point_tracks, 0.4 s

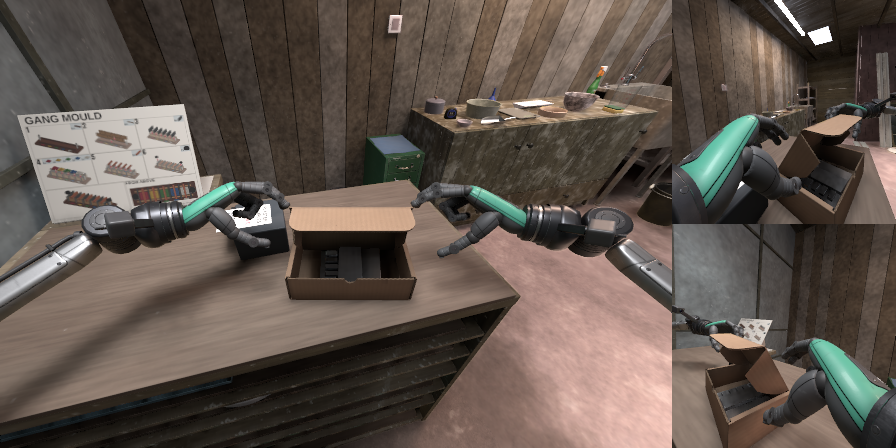R 171 4 444, -80 44 41, -40 -90 17, 83, tips 15 -2 124, 24 96 125, 6 95 125, -10 40 66, -21 39 60. L -113 -3 441, 82 42 39, -37 91 -21, 60, tips 15 -9 124, 24 -84 125, 6 -84 125, -10 -40 66, -22 -39 59. Base. Head 6 32. Camera 423, -1 -78 -63
0: (502.9, 192.8, 0.395)
1: (444.4, 251.8, 0.435)
2: (417.5, 200.2, 0.453)
3: (0.015, -0.002, 0.124)
4: (0.024, 0.096, 0.125)
5: (0.006, 0.095, 0.125)
6: (-0.010, 0.040, 0.066)
7: (-0.021, 0.039, 0.060)
10: (202.2, 189.2, 0.395)
11: (261.7, 242.0, 0.433)
12: (280.7, 201.5, 0.450)
13: (0.015, -0.009, 0.124)
14: (0.024, -0.084, 0.125)
15: (0.006, -0.084, 0.125)
16: (-0.010, -0.040, 0.066)
17: (-0.022, -0.039, 0.059)
base: (0.000, 0.000, 0.000)
head: (0.099, 0.552)

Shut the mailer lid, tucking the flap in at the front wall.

0: (490.3, 172.9, 0.406)
1: (450.3, 241.1, 0.458)
2: (408.9, 193.5, 0.469)
3: (0.015, -0.012, 0.123)
4: (0.023, 0.106, 0.124)
5: (0.006, 0.106, 0.125)
7: (-0.021, 0.039, 0.059)
10: (201.6, 153.1, 0.356)
11: (256.6, 221.4, 0.405)
12: (279.5, 183.0, 0.435)
16: (-0.010, -0.040, 0.065)
17: (-0.021, -0.039, 0.059)
head: (0.097, 0.552)
